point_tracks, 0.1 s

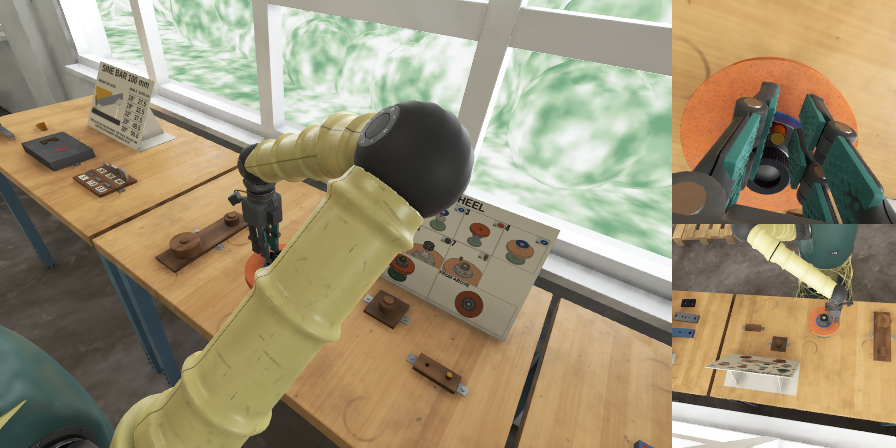R -178 55 917, -6 79 61, 58 -47 67, 20. Base. Camera 760, 5 -79 -61
0: (261.3, 205.6, 0.844)
1: (258.7, 248.9, 0.903)
2: (270.0, 240.7, 0.930)
base: (0.000, 0.000, 0.000)

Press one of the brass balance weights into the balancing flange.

0: (257.7, 205.5, 0.832)
1: (255.4, 249.3, 0.892)
2: (266.9, 241.0, 0.919)
